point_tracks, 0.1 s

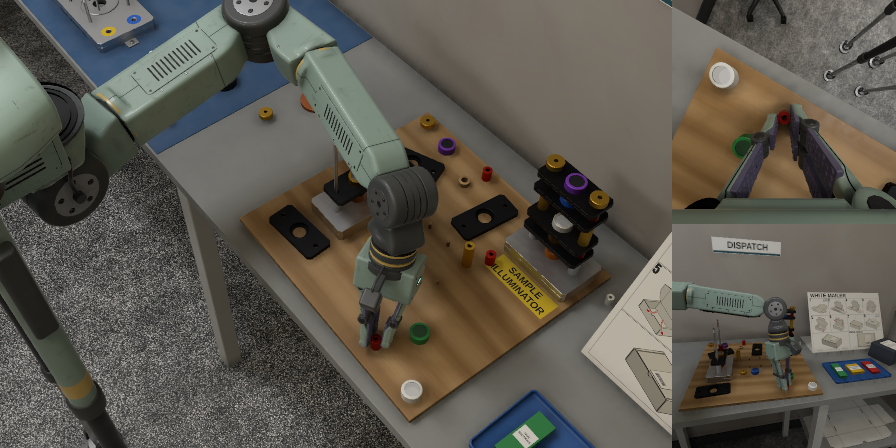R 62 156 1226, -9 77 63, -91 -32 26, 15. Base. Camera 1909, -1 -60 -80
0: (388.5, 269.7, 1.151)
1: (389.0, 335.4, 1.222)
2: (366.5, 326.9, 1.231)
base: (0.000, 0.000, 0.000)

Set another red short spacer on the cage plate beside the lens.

0: (388.6, 268.1, 1.148)
1: (384.3, 332.1, 1.221)
2: (371.4, 327.2, 1.226)
